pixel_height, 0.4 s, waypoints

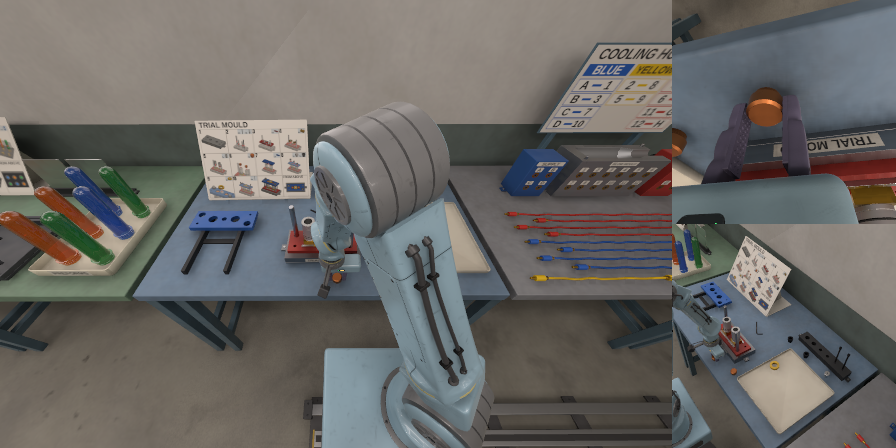R -11 592 339, 0 100 0, -100 0 -2, 29. Base. Head 0 47. Camera 617, 0 73 68, 100 0 0

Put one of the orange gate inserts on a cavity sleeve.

R331241143500500500471 E499500
